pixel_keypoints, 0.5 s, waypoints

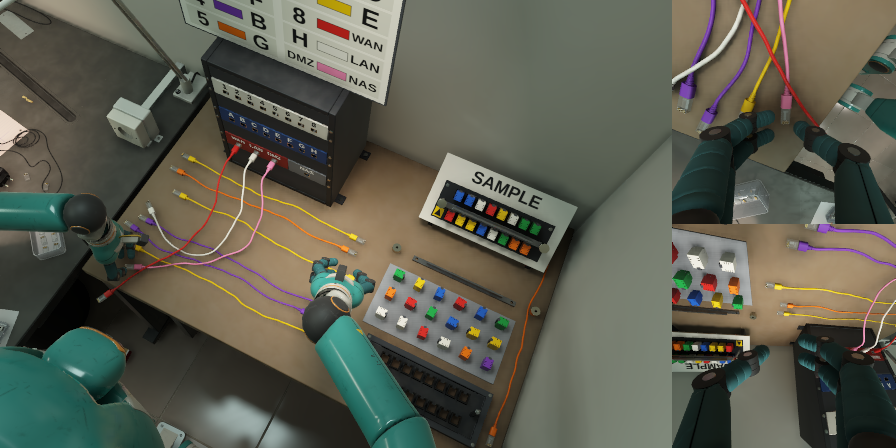R 16 90 1039, 13 -22 97, -97 -23 7, 31, tips 0 -25 146, 12 24 147, -12 23 147. L -463 83 1207, -5 43 90, -2 90 -43, 20, tips 0 19 145, 12 -18 146, -12 -18 146. Base. Camera 1171, 3 -43 -90

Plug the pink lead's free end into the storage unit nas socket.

R499603500518574500495565500t500500500i500500500m500500500 L274527513289574511292544513t500500500i500499500m500499500 B500500500
